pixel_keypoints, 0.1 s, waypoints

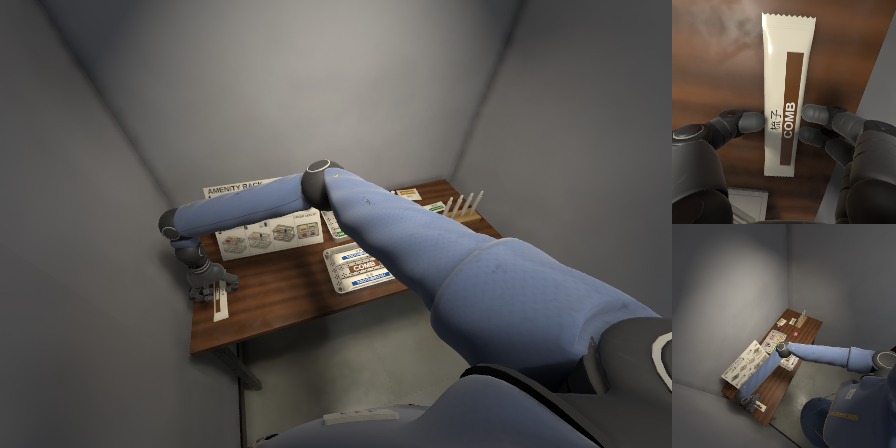R -431 258 937, 0 68 73, -94 24 -23, 41, tips 0 -34 159, 15 29 160, -15 29 160. Base. Head -15 47. Camera 865, 0 -68 -73

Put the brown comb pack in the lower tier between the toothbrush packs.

R372577496389598495377604499t500503498i500497499m500497499 B500500499 E501500
